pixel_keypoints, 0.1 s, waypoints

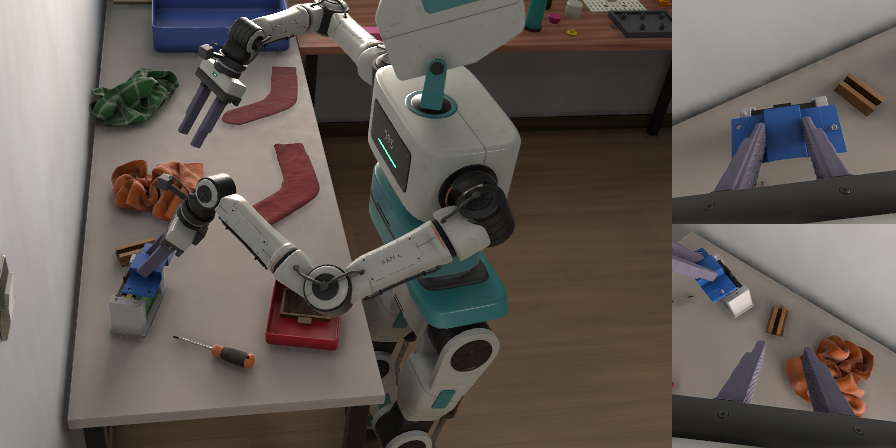R -327 -200 1962, -51 81 28, -56 -56 61, 50. L -390 77 1818, -62 54 57, 15 -63 77, 48. Base. Camera 1403, 7 -77 -64

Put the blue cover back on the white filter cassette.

R380299500362378500348355500 L332507502308539500299568503 B500500500
